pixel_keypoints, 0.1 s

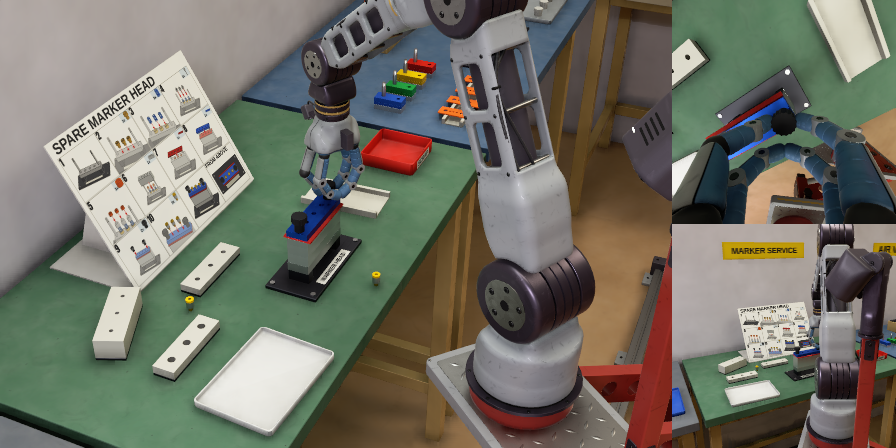R -5 -62 1763, 1 83 55, 82 -32 47, 21, tips 17 -18 146, 18 19 146, -18 6 142, -18 -5 141. Base. Camera 1078, 0 -83 -56

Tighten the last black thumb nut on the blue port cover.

R493359499486449503500446496t501524489i500469485m500482490r500518490 B500500500
